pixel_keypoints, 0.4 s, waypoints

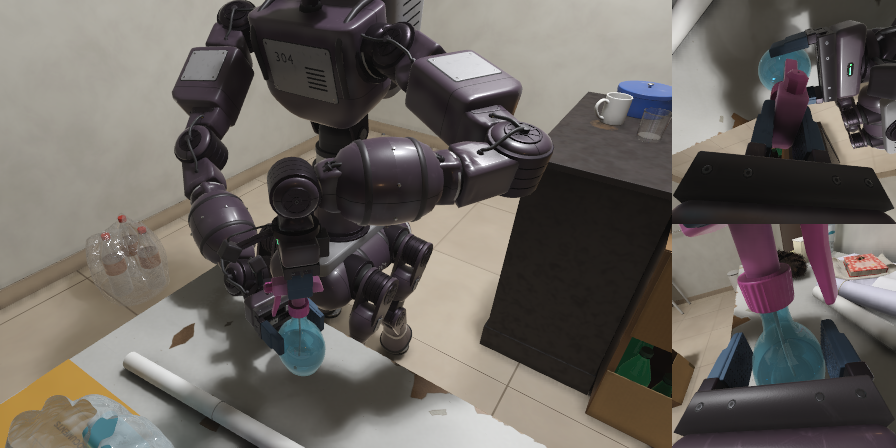R -64 185 789, 64 46 -61, -77 35 -54, 74. L -60 96 729, -1 84 54, -24 -52 82, 22. Camera 663, 0 -84 -55

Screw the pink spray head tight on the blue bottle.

R425601499481642497442677503 L457497502467583495456600511
